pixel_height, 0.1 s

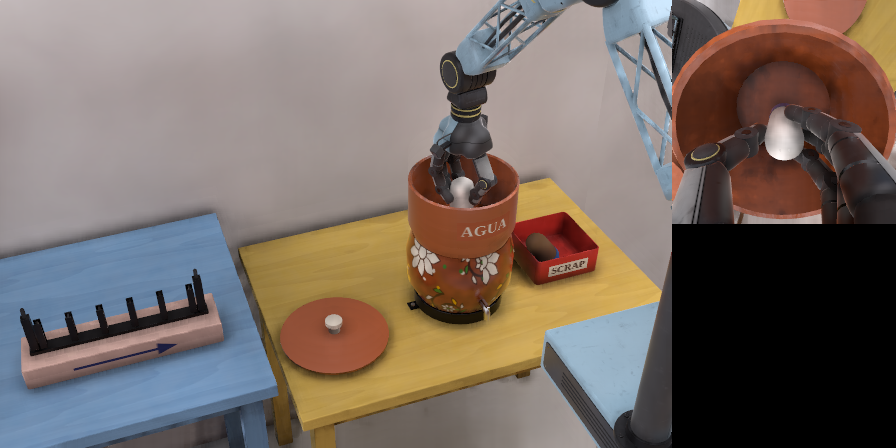R 220 994 1467, 0 100 0, -69 0 73, 44, tips 0 -34 175, 30 9 178, 0 33 178, -30 16 178. Camera 1286, -3 59 81, 100 5 0

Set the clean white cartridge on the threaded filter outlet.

R461191287500500500485t500520494i500491496m500489497r500488495
